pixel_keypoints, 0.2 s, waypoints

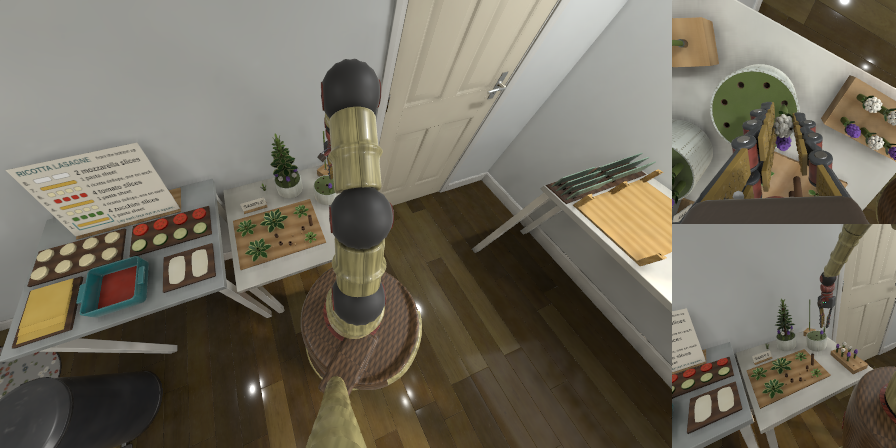R -1 -226 1047, 0 51 86, 76 57 -33, 19. Base. Camera 959, 0 -51 -86

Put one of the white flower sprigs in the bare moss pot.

R499398503497426501501430505 B500500500
